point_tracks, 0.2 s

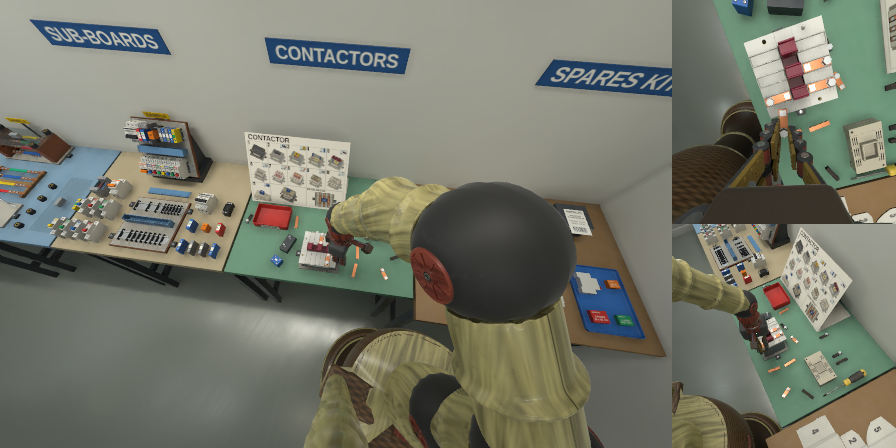R 17 117 843, 0 47 88, 39 -81 44, 11. Camera 933, 0 -47 -88
0: (340.6, 242.9, 0.737)
1: (338.3, 260.7, 0.836)
2: (341.7, 253.0, 0.849)

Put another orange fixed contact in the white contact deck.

0: (333.5, 242.1, 0.736)
1: (330.7, 259.0, 0.836)
2: (336.3, 253.4, 0.846)
